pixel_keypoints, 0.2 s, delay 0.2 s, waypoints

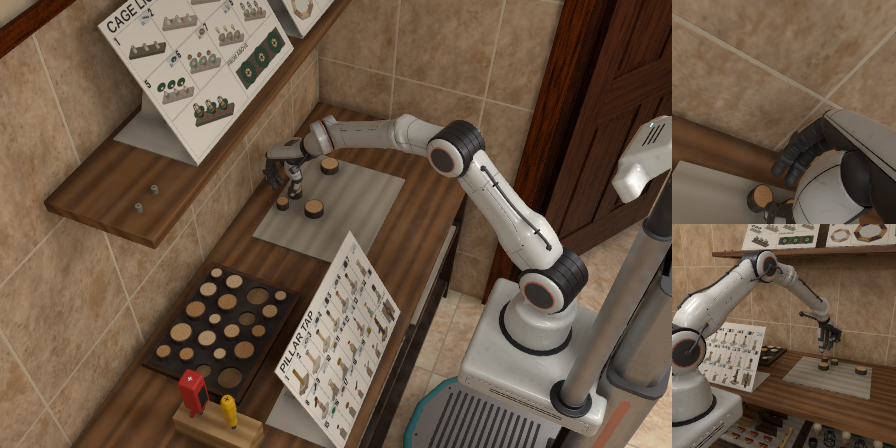R -150 -108 2022, -4 68 73, -77 -49 41, 31, tips 21 40 177, 34 93 178, 8 93 178, -14 57 94, -30 55 84. Base. Camera 1523, 1 -67 -74

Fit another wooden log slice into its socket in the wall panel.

R457389529464439529451428528t500500500i500499500m500500500r500500500l500500500 B500500500
